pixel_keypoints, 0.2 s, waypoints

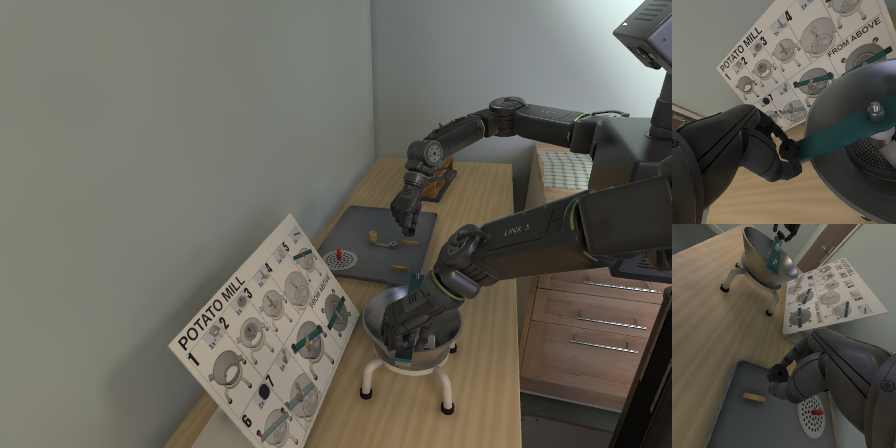R 190 16 1085, 8 87 48, -62 42 -66, 12, tips 12 22 104, 13 55 105, 6 38 53, -9 36 47, -19 35 42. L 113 197 683, 7 88 47, 100 -5 -6, 20, tips 13 -17 105, 13 -62 106, 5 -37 63, -8 -34 56, -18 -33 51. Base. Camera 1498, -7 -88 -47

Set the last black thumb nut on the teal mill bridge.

R573429455574493455572499459t501513497i502488497m500500500r500500500l500500500 L568589499582677499554679500t500500500i500500500m500500500r501500499l500500499 B500500500
